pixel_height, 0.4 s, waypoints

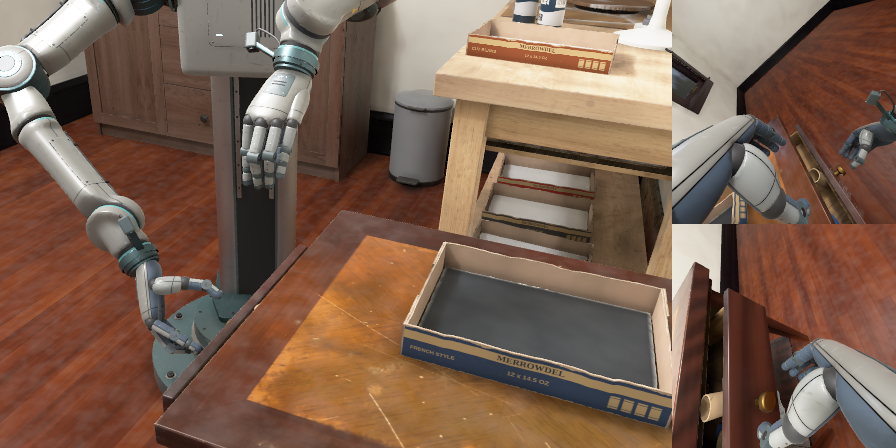R -180 608 814, 96 22 -15, -26 71 -66, 74, tips 15 3 122, 21 92 122, 4 93 123, -13 93 120, -28 93 103. L -83 353 841, 0 100 1, 36 -1 93, 75, tips 15 -2 122, 21 -92 122, 4 -93 123, -12 -93 119, -28 -93 103. Camera 658, 2 46 89, 100 -5 0

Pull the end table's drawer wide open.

R208321048500500500477t500513500i500488501m500488500r500488500l501490503 L266165305500500500501t500500500i500500500m500500500r500500500l500500500
